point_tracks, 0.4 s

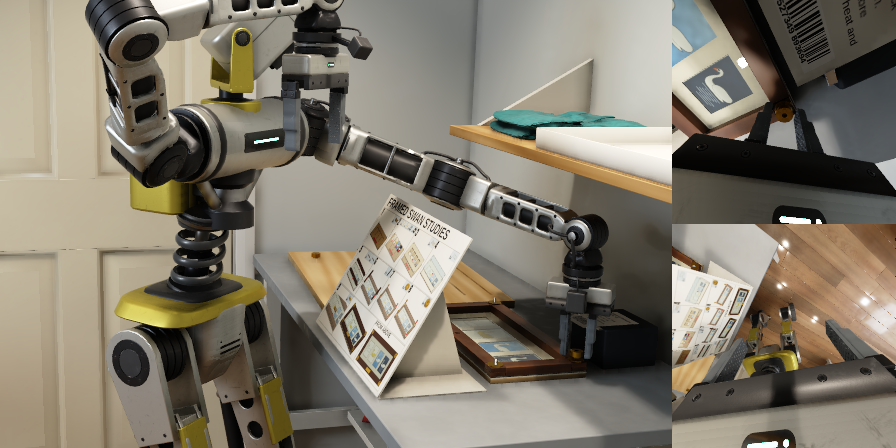R -31 -124 1426, -3 98 20, -50 16 -85, 110. L 422 220 1730, -3 98 20, 91 11 -40, 31. Base. Camera 600, 3 -98 -20
0: (315.5, 53.4, 1.402)
1: (336.2, 133.7, 1.481)
2: (289.5, 141.6, 1.370)
10: (580.5, 282.1, 1.706)
11: (590.1, 350.5, 1.720)
12: (560.9, 345.9, 1.741)
base: (0.000, 0.000, 0.000)

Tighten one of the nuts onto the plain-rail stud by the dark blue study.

0: (315.6, 53.5, 1.401)
1: (336.2, 133.8, 1.481)
2: (289.5, 141.7, 1.370)
10: (580.8, 282.0, 1.706)
11: (583.4, 350.7, 1.717)
12: (567.9, 345.5, 1.743)
